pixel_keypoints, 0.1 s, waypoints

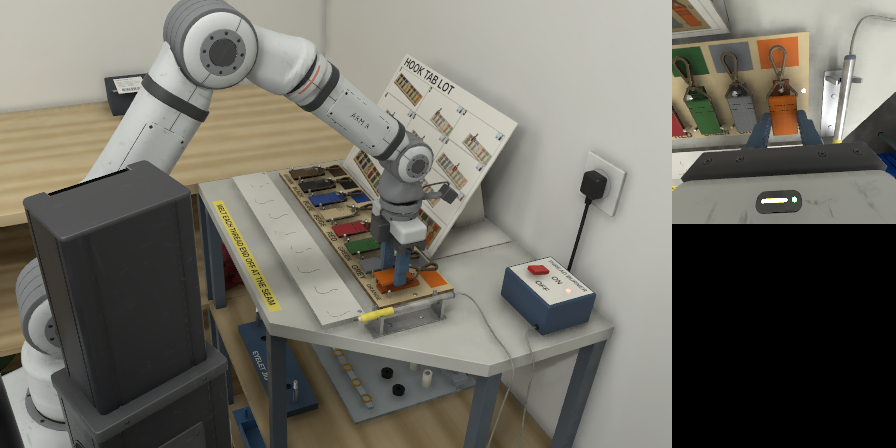R 101 83 1166, -4 85 53, 39 50 -77, 38. Base. Camera 1533, 3 -85 -53

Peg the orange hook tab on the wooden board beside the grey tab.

R561491506550566503562589509 B500500500
